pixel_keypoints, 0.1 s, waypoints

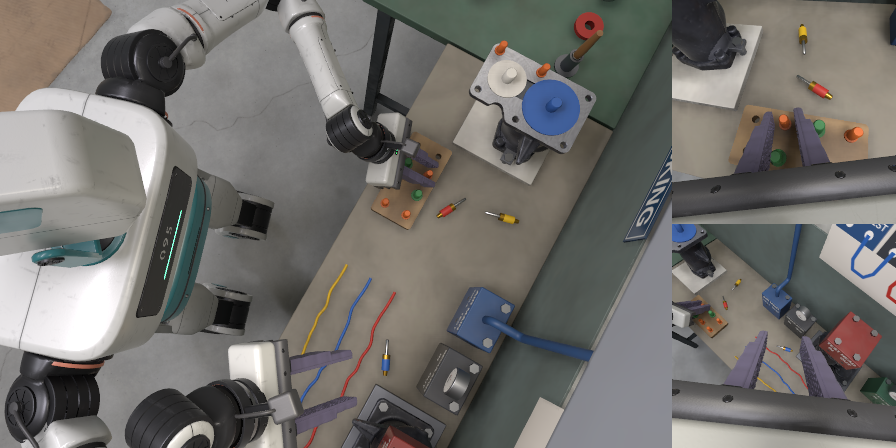R 7 195 709, 60 3 80, 10 99 -12, 46. L 184 -100 1115, 63 21 75, -19 97 -11, 28. Base. Camera 1135, 0 -12 -99

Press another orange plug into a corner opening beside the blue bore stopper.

R440760501502689501508769502 L558396500590431501592416499 B500500500
